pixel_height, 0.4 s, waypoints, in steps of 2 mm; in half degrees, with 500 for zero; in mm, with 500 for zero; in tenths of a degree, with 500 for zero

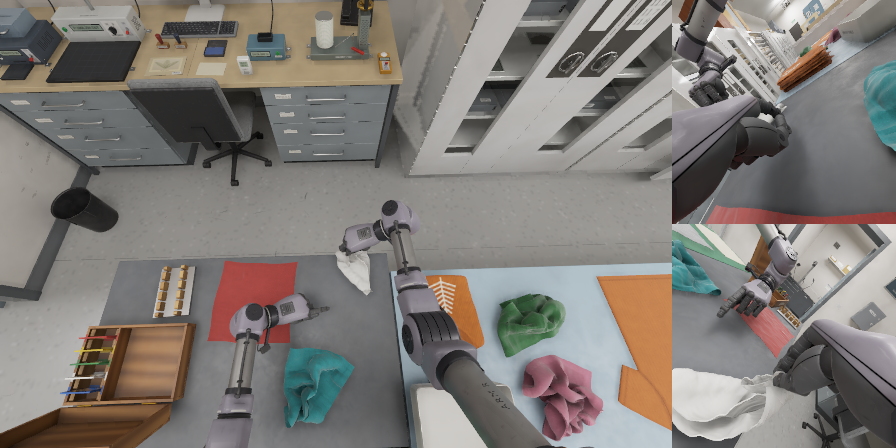R 42 822 270, -31 95 0, -92 -30 -26, 0, tips 14 38 125, 21 49 125, 5 51 126, -12 43 56, -28 40 51. L -88 910 89, 33 93 12, -88 36 -31, 0, tips 33 -78 94, 26 -110 121, 5 -40 64, -11 -37 59, -27 -37 55. Base. Camera 1737, 0 91 41, 100 0 0

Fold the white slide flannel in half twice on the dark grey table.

R348250465499501503500t504530487i499486494m500486492r500500500l500500500 L308311414t501499500i500501500m500500500r500500501l500500500 B500500500
